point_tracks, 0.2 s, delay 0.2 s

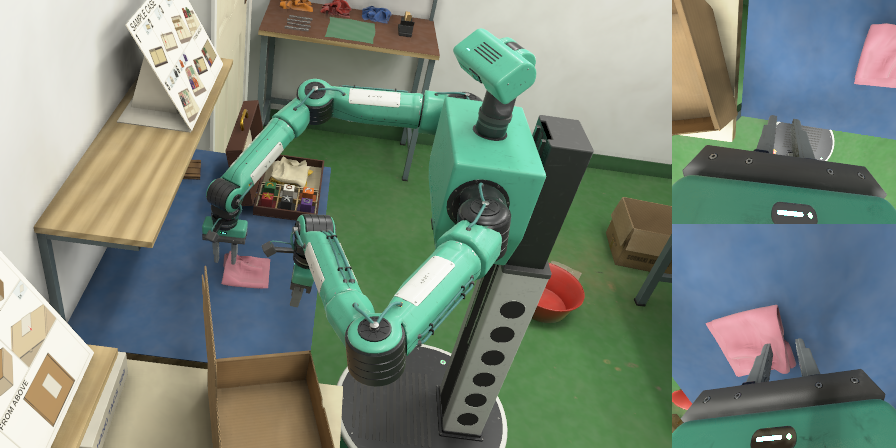R -300 92 1759, -10 79 61, -99 -11 -2, 35. L -95 173 1535, -24 76 60, 6 -61 79, 22. Base. Camera 2007, 13 -78 -61
0: (224.1, 222.1, 1.686)
1: (234.3, 258.2, 1.760)
2: (214.2, 256.1, 1.758)
10: (305.5, 259.3, 1.462)
11: (295.7, 290.0, 1.551)
12: (293.8, 302.4, 1.518)
base: (0.000, 0.000, 0.000)

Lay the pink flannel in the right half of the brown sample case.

0: (225.6, 224.2, 1.689)
1: (237.0, 260.1, 1.763)
2: (214.3, 257.6, 1.761)
10: (305.2, 259.4, 1.462)
11: (295.4, 290.1, 1.551)
12: (293.5, 302.4, 1.519)
